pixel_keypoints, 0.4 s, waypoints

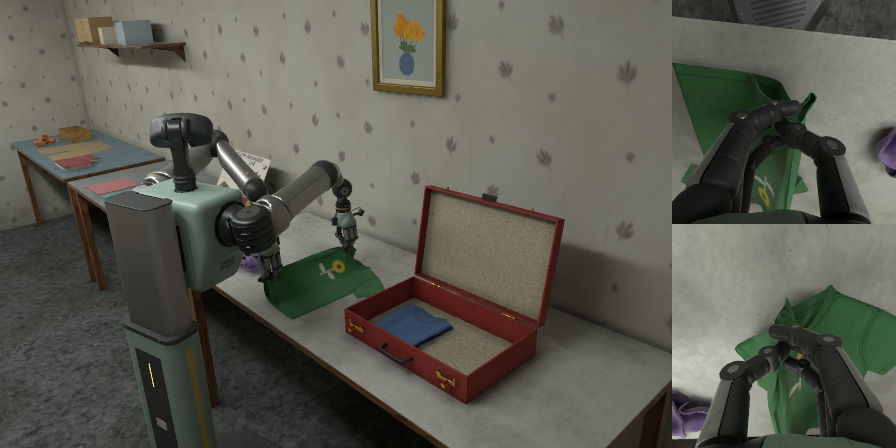R 38 84 2146, 6 93 36, 65 23 -72, 0, tips 0 -2 140, 23 -7 139, 0 14 148, -23 3 144. L -235 179 1944, 7 93 35, -64 -23 73, 0, tips 0 -2 139, 23 8 139, 0 -14 149, -23 2 143. Base. Camera 949, -6 -93 -36

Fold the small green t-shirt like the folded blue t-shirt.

R507483497t500520487i500500500m500477490r500489495 L429522496432568496435570496t500482488i500501500m500527488r500509495 B500500500
